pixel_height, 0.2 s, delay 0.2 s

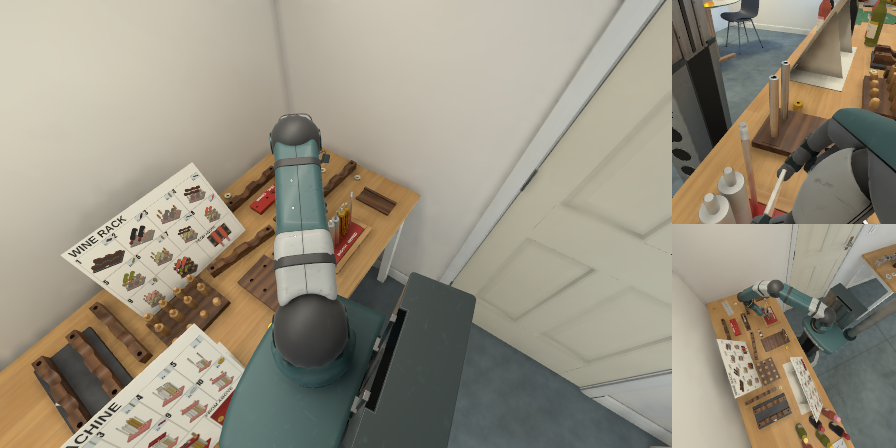R -54 778 580, 54 79 -28, -58 11 -81, 24, tips 15 19 124, 15 73 125, 6 45 63. Base. Head -65 55. Camera 940, 0 82 58, 100 0 0

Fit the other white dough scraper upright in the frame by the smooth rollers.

R319215160500500500485t501514497i502486497m500500500 B500500500
